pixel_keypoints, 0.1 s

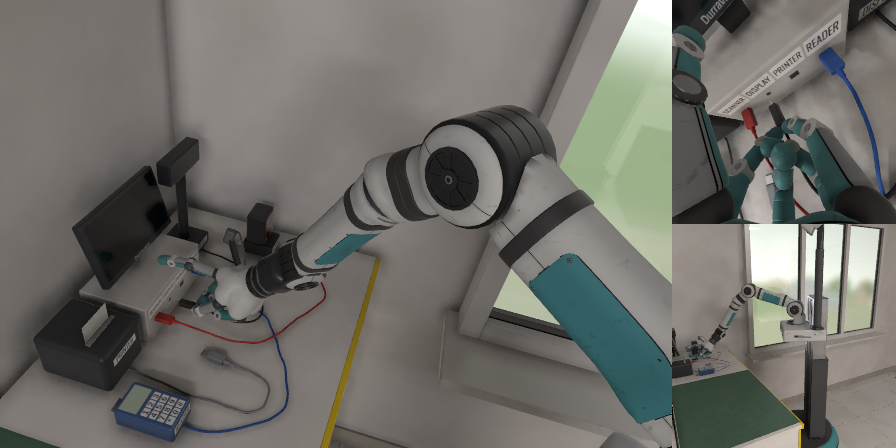R -251 153 927, -78 36 51, 57 74 35, 85, tips 0 -114 131, 8 -2 147, -9 -13 115, 13 -18 89, -9 -2 147. Base. Camera 762, 13 -79 -60

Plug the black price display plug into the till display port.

R409590501345589500384649501t500501500i486501492m498497494r499501504l513502492 B500500500
